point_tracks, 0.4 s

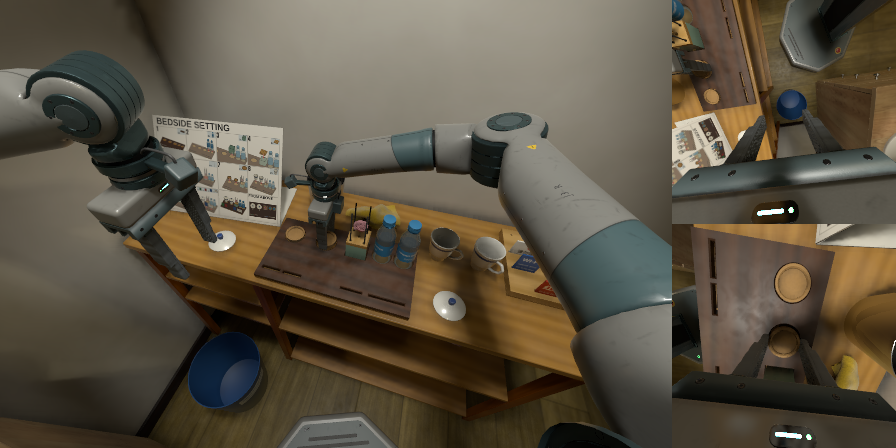R -27 37 780, 0 67 74, 29 -71 64, 57. L -242 50 457, 0 67 74, -30 71 -64, 68. Base. Camera 650, 0 -67 -74
0: (324.7, 206.4, 0.691)
1: (321.4, 245.9, 0.755)
2: (329.7, 226.4, 0.805)
10: (159.5, 200.5, 0.368)
11: (176.4, 273.2, 0.429)
12: (209.0, 233.2, 0.485)
base: (0.000, 0.000, 0.000)

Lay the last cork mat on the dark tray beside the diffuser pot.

0: (324.6, 209.7, 0.700)
1: (321.4, 248.0, 0.765)
2: (329.4, 229.3, 0.813)
10: (159.8, 200.5, 0.368)
11: (176.5, 273.1, 0.429)
12: (209.1, 233.2, 0.485)
